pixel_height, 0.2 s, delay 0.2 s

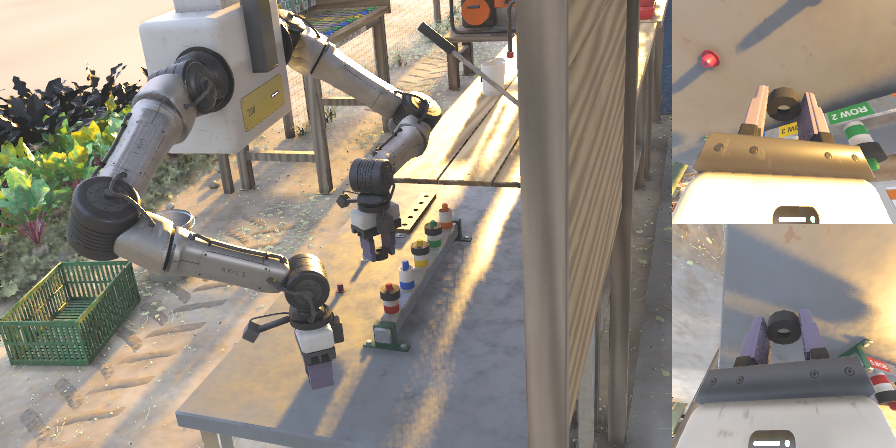R -120 774 1149, 0 100 0, -22 0 98, 37. L 3 770 1583, 0 100 0, 86 0 50, 38. Camera 837, -5 40 91, 99 12 0

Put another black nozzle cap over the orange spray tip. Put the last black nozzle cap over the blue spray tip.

R344324100500402500489 L407214120501416500488
